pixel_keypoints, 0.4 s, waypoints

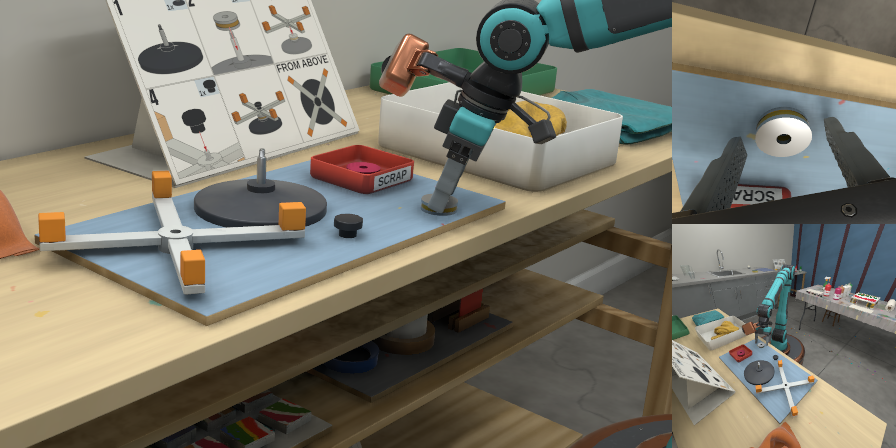R 140 -41 1377, -34 85 40, -27 32 -91, 69. Camera 466, 5 -94 -34

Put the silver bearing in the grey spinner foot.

R641338502608451492600470513
